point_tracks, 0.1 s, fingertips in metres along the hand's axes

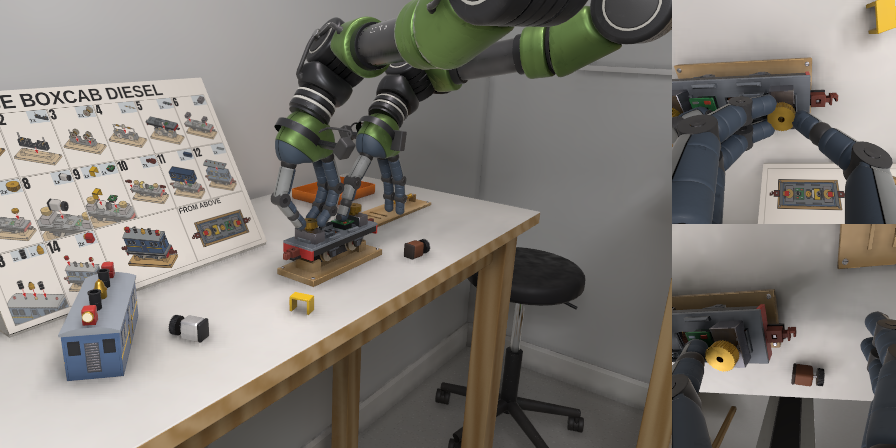R 57 -26 986, -11 97 22, 62 -10 78, 126, tips 0 -76 145, 12 74 146, -12 74 146. L -40 -8 863, 2 94 35, -74 25 -62, 13, tips 0 16 144, 12 -15 146, -12 -14 146. Base. Camera 351, 2 -95 -31
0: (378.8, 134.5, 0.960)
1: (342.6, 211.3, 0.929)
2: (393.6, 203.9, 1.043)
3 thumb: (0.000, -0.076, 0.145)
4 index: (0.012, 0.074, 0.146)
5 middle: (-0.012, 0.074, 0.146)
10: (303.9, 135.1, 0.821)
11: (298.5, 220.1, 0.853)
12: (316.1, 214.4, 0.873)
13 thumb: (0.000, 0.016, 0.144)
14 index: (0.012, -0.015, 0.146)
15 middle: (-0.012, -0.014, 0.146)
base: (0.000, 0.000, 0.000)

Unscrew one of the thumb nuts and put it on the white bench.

0: (378.4, 138.8, 0.959)
1: (345.7, 216.9, 0.935)
2: (394.0, 206.6, 1.041)
3 thumb: (0.000, -0.063, 0.149)
4 index: (0.012, 0.074, 0.147)
5 middle: (-0.012, 0.074, 0.147)
10: (307.0, 135.3, 0.819)
11: (306.3, 219.8, 0.853)
12: (309.7, 215.0, 0.871)
13 thumb: (0.000, 0.000, 0.137)
14 index: (0.012, -0.001, 0.140)
15 middle: (-0.012, -0.001, 0.141)
